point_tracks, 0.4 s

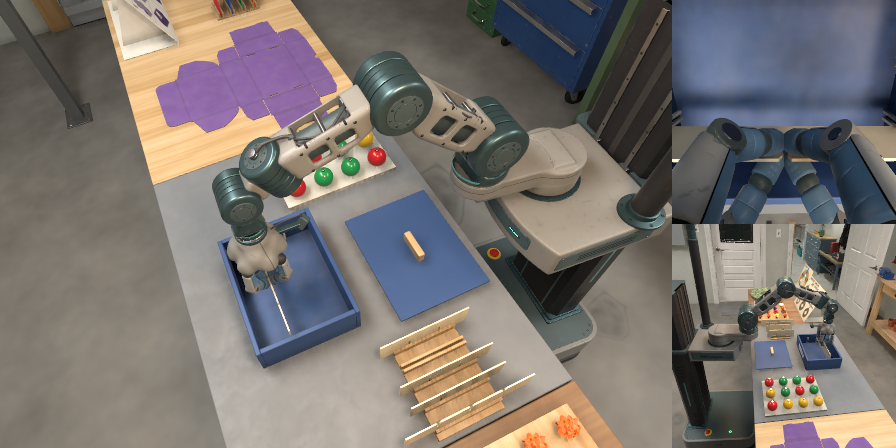R -140 108 960, 7 58 81, -36 77 -52, 4, tips 0 -11 156, 11 0 157, 0 12 156, -12 0 156. Base. Camera 931, -7 -57 -82
0: (255.0, 243.8, 0.863)
1: (269.7, 270.8, 0.966)
2: (264.5, 280.6, 0.954)
3: (0.000, -0.011, 0.156)
4: (0.011, 0.000, 0.157)
5: (0.000, 0.012, 0.156)
6: (-0.012, 0.000, 0.156)
base: (0.000, 0.000, 0.000)

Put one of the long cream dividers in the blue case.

0: (258.4, 252.8, 0.889)
1: (272.0, 279.0, 0.991)
2: (267.8, 286.9, 0.981)
3: (0.000, 0.001, 0.149)
4: (-0.011, 0.001, 0.143)
5: (0.001, -0.010, 0.143)
6: (0.009, 0.001, 0.143)
